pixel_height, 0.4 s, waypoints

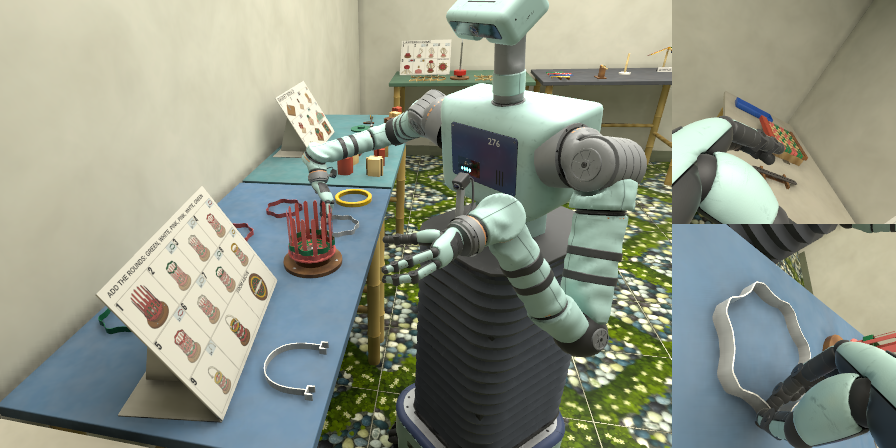R -72 624 1255, -24 96 -13, 46 0 -89, 12, tips 18 35 104, 18 46 104, 3 73 105. L 63 346 566, -98 15 9, 10 3 99, 81, tips 13 10 103, 18 -89 104, 3 -89 105. Base. Camera 641, -2 46 89, 100 5 0

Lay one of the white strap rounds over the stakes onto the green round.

R321216023500500500488t501507498i499495498m500500500 L388254295500500500500 B500500500
